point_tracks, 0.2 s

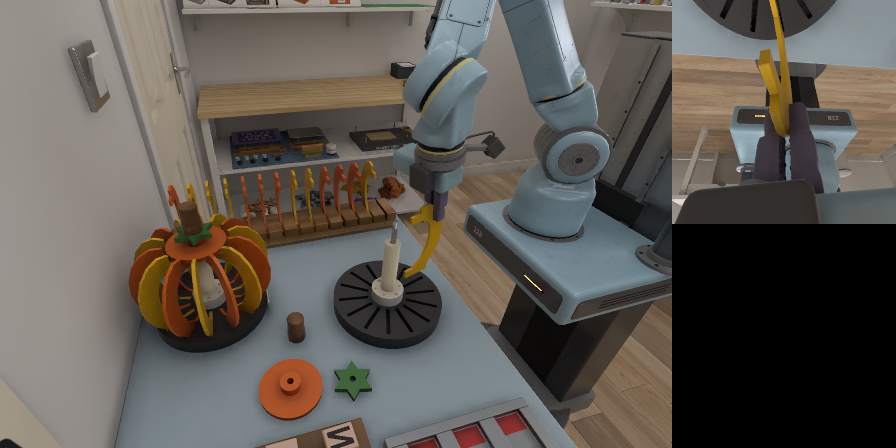R 157 -20 561, 13 77 62, -55 -47 69, 4. Camera 1311, 1 -83 -56
0: (439.5, 140.0, 0.487)
1: (441.1, 213.7, 0.553)
2: (429.5, 206.9, 0.570)

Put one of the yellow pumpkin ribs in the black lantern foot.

0: (437.9, 150.9, 0.495)
1: (438.2, 221.7, 0.563)
2: (428.8, 215.9, 0.577)
